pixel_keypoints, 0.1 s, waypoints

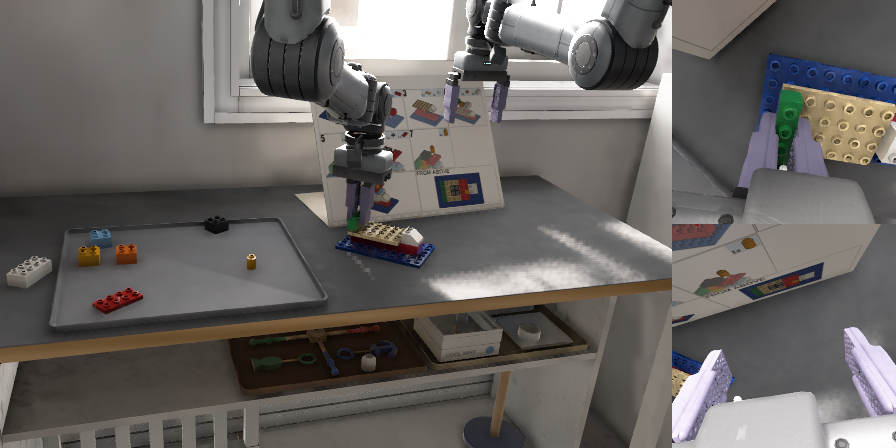R 276 -217 1311, -6 92 38, 95 -6 30, 94. L 41 -16 1191, -6 92 38, 91 20 -35, 14. Base. Camera 486, 6 -92 -38

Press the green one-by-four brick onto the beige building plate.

R644247500 L529392500528488502518485498 B500499500
